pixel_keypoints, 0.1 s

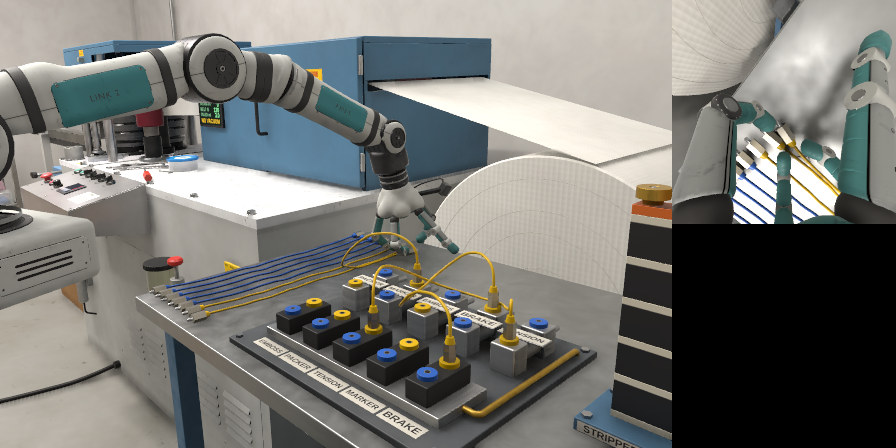R 162 51 1240, 26 89 37, -84 39 -37, 41, tips 0 -28 133, 109 -35 133, 16 23 133, -17 23 133, -113 -37 129. Base. Camera 1189, -3 -97 -26

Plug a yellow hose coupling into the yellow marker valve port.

R561464502583531501563546503t500501500i504499496m500500500r500499500l500500500 B500500500
